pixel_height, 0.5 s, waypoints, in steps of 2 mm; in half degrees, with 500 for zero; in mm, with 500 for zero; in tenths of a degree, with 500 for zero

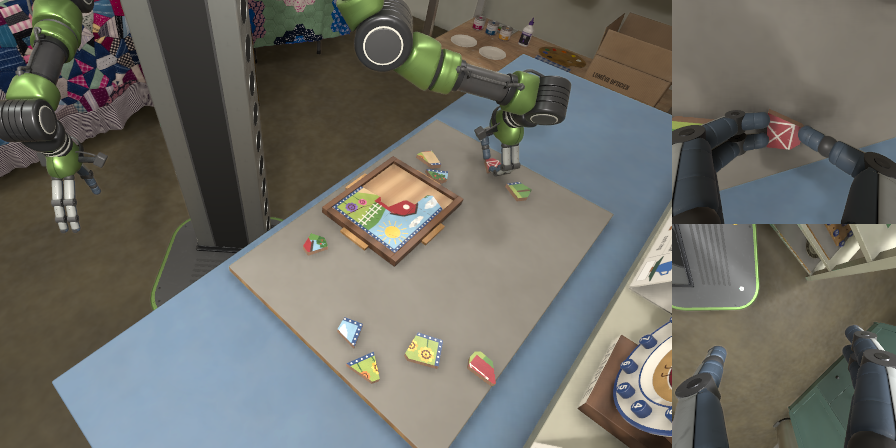R -521 701 633, 3 97 -24, 8 -24 -97, 126, tips 0 -75 146, 12 74 147, -12 74 147. L 407 669 779, -1 100 0, -30 0 95, 28, tips 0 23 129, 12 -22 131, -12 -22 131. Base. Camera 1496, 4 76 65, 100 -5 0

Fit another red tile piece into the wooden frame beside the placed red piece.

Ri500500500m500500500 L490163415500500500485t500490494i500509496m500509496 B500500500
